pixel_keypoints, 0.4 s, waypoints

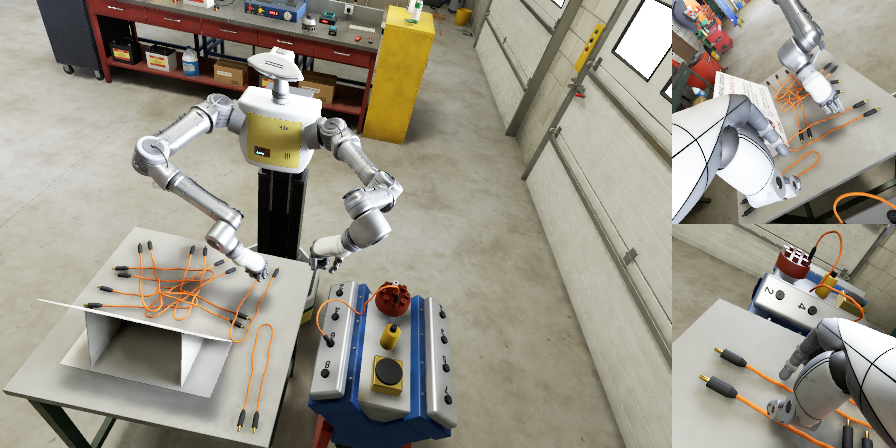R -289 183 1434, -10 61 78, 95 28 -10, 15, tips 15 29 134, 16 73 135, 7 47 80, -11 44 71. L -35 127 1140, -10 72 69, 99 17 -2, 15, tips 15 -28 134, 16 -73 136, 7 -47 80, -11 -44 71. Base. Camera 1200, 14 -73 -66

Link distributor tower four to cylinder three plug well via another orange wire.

R423541554421564551430569550t500500500i500500500m500500500r500500500 L491521500494565500480562500t500501501i500500499m500500499r500500500 B500500500
